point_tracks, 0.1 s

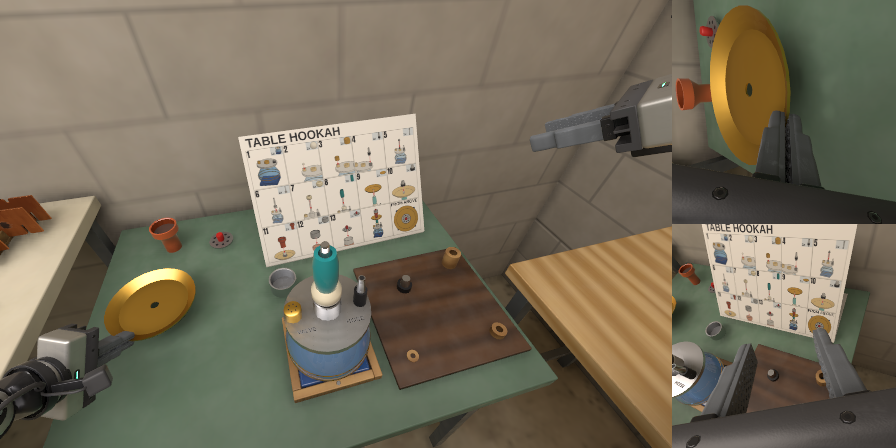R 288 -121 405, -59 2 81, 70 -48 52, 50. L -367 201 520, 11 -4 99, -10 99 6, 2. Base. Head 0 43. Camera 558, 0 -73 -68
0: (684.7, 102.4, 0.308)
1: (539.7, 142.3, 0.387)
2: (556.9, 125.4, 0.423)
10: (49.7, 378.2, 0.400)
11: (122.6, 345.6, 0.520)
12: (123.3, 333.4, 0.519)
base: (0.000, 0.000, 0.000)
head: (-0.001, 0.752)

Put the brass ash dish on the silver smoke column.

0: (684.7, 102.6, 0.308)
1: (539.7, 142.4, 0.387)
2: (556.9, 125.5, 0.424)
10: (25.5, 360.1, 0.368)
11: (116.4, 330.5, 0.486)
12: (118.1, 318.7, 0.484)
head: (-0.003, 0.751)
